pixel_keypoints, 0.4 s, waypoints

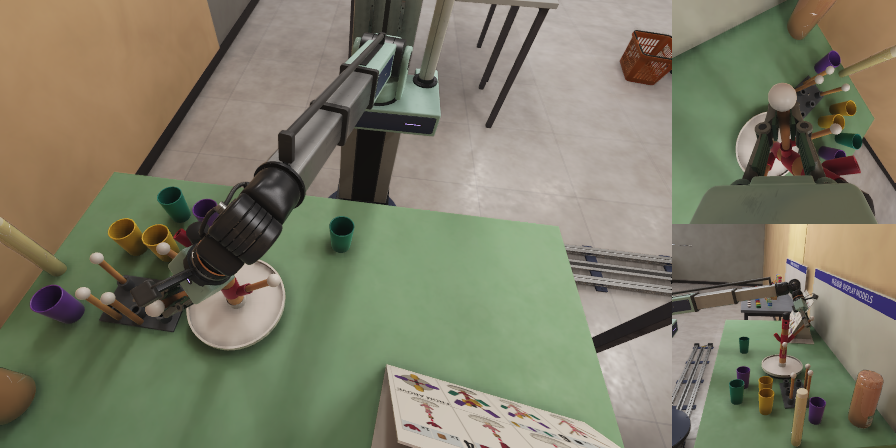R -272 128 544, -68 53 50, -59 -80 5, 12. Base. Camera 815, 2 -58 -82

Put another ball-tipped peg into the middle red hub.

R379559555347615550341601549 B500500500
